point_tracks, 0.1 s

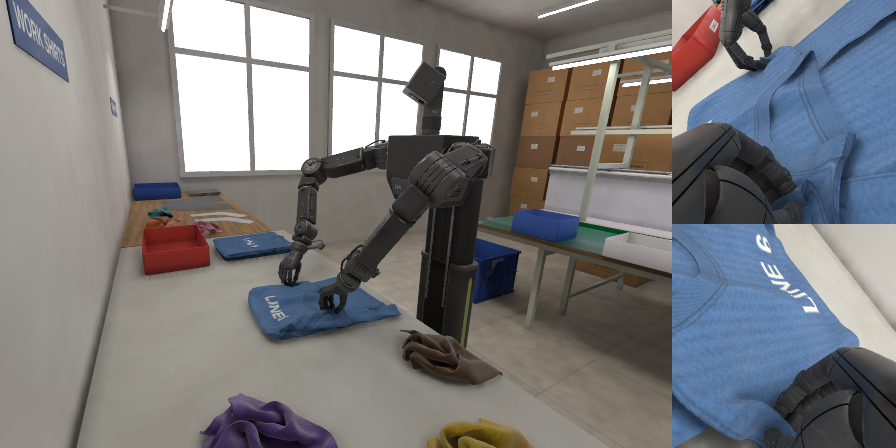R -157 215 1190, -3 97 24, -51 19 -84, 4, tips 14 35 101, 18 51 104, 3 53 103, -11 51 102, -23 53 92. L -1 260 970, -3 97 24, 73 18 -66, 2, tips 14 -37 101, 17 -51 104, 3 -52 104, -11 -51 102, -23 -52 92. Base. Camera 514, 3 -97 -24
0: (291.7, 250.7, 1.162)
1: (293.9, 280.9, 1.200)
2: (289.8, 283.1, 1.180)
3: (0.014, 0.035, 0.101)
4: (0.018, 0.051, 0.104)
5: (0.003, 0.053, 0.103)
6: (-0.011, 0.051, 0.102)
7: (-0.023, 0.053, 0.092)
10: (335.7, 272.7, 0.941)
11: (337.4, 311.7, 0.962)
12: (332.0, 309.0, 0.977)
13: (0.014, -0.037, 0.101)
14: (0.017, -0.051, 0.104)
15: (0.003, -0.052, 0.104)
16: (-0.011, -0.051, 0.102)
17: (-0.023, -0.052, 0.092)
base: (0.000, 0.000, 0.000)

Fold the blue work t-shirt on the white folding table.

0: (291.8, 251.5, 1.162)
1: (293.8, 281.7, 1.199)
2: (290.4, 283.6, 1.182)
3: (0.014, 0.040, 0.099)
4: (0.017, 0.046, 0.103)
5: (0.003, 0.050, 0.103)
6: (-0.011, 0.049, 0.102)
7: (-0.023, 0.051, 0.092)
10: (335.9, 272.7, 0.940)
11: (337.4, 311.6, 0.962)
12: (332.5, 309.2, 0.975)
13: (0.014, -0.042, 0.099)
14: (0.017, -0.045, 0.102)
15: (0.003, -0.049, 0.104)
16: (-0.011, -0.050, 0.102)
17: (-0.023, -0.050, 0.092)
